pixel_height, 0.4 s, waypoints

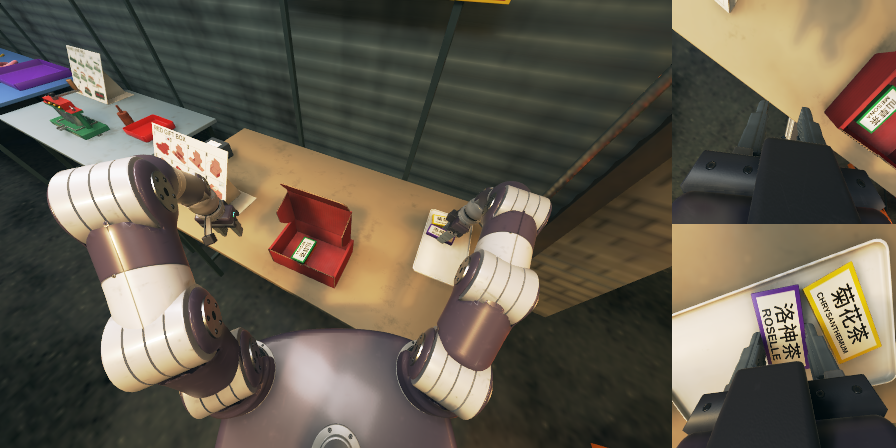R 415 699 503, -21 97 14, 56 0 83, 50. L -331 573 426, 0 98 20, 100 0 0, 38. Base. Head 0 51. Camera 718, 0 78 62, 100 0 0

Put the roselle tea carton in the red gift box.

R447230046500502500494 L231230145 B500500500
